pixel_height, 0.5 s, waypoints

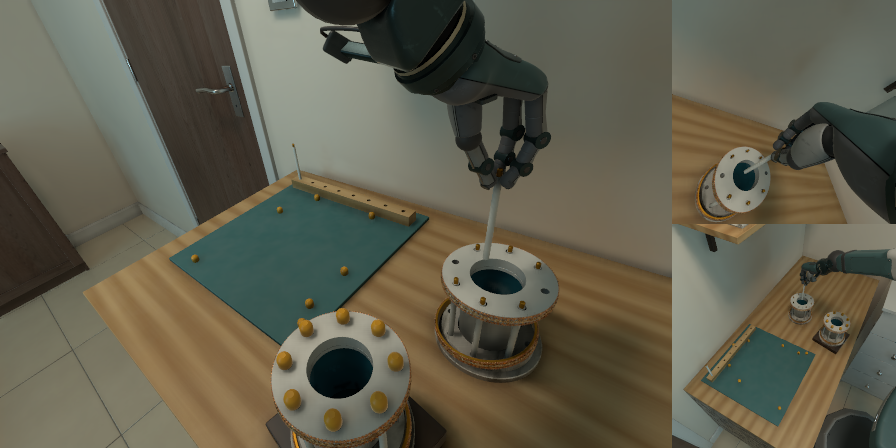R 137 171 308, 13 99 5, 94 -14 31, 0, tips 15 41 125, 21 56 125, 4 54 125. Base. Camera 425, -7 57 82, 99 13 0

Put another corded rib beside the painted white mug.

R460177241498494502500t500502500i500499500m500499500 B500500500
